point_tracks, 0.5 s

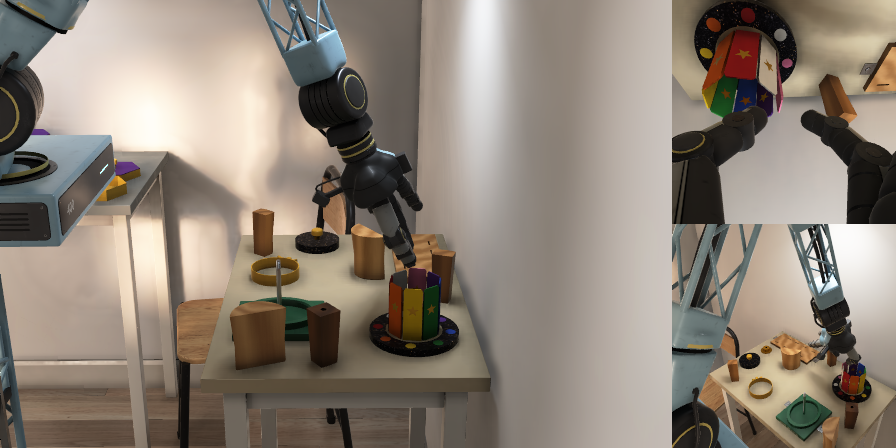R 115 37 1427, 43 83 35, 4 -40 91, 33, tips 0 -29 176, 30 124 157, 0 28 178, -30 124 157. Camera 1462, -1 -94 -34
0: (374.5, 183.8, 1.385)
1: (405.0, 252.1, 1.403)
2: (404.1, 238.4, 1.451)
3: (0.000, -0.029, 0.176)
4: (0.030, 0.124, 0.157)
5: (0.000, 0.028, 0.178)
6: (-0.030, 0.124, 0.157)

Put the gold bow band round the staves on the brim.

0: (358.6, 177.4, 1.407)
1: (387.6, 250.5, 1.414)
2: (377.1, 227.0, 1.501)
3: (0.000, -0.052, 0.176)
4: (0.030, 0.125, 0.157)
5: (0.000, 0.050, 0.178)
6: (-0.030, 0.124, 0.158)
